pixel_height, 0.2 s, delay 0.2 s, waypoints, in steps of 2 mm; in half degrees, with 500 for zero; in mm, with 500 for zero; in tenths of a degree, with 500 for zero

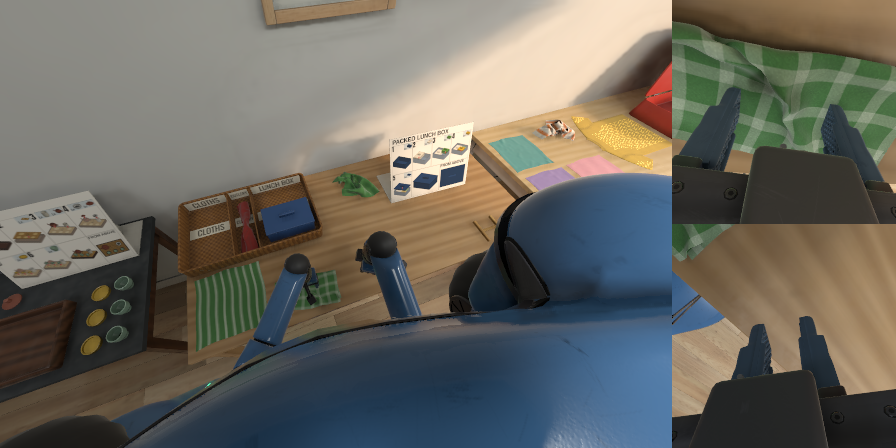R 102 739 289, -6 98 16, 17 -15 97, 27. L -116 866 245, 0 100 0, 96 0 26, 71. Base. Camera 1656, 0 85 52, 100 0 0

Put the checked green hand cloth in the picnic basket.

R364263459 L305285395500500500500 B500500500
